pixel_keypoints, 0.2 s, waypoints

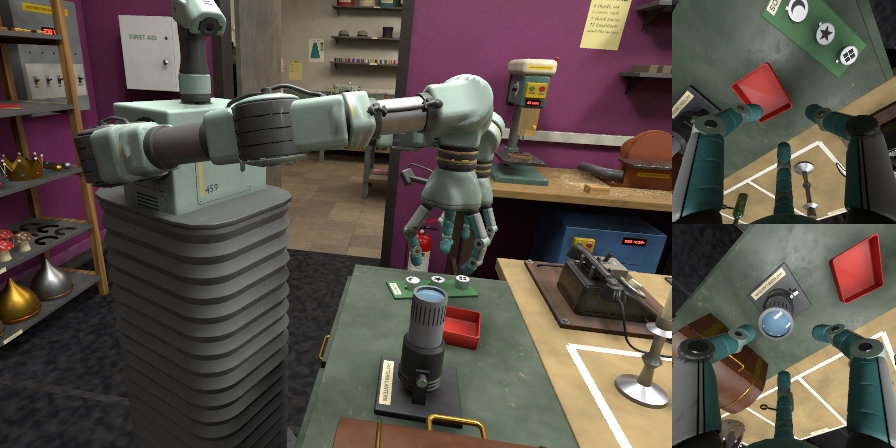R 177 53 713, -4 94 35, 98 -4 22, 73, tips 0 -45 147, 38 22 147, -38 22 147. L 291 35 976, -5 94 35, 32 -32 89, 56, tips 0 36 147, 31 -18 147, -31 -18 147. Base. Camera 566, 4 -94 -35

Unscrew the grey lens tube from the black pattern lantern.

R607467510573572510622567508t500500500i499499500m501499500 L635445500628514497626529503i500500500m500500500 B500500500
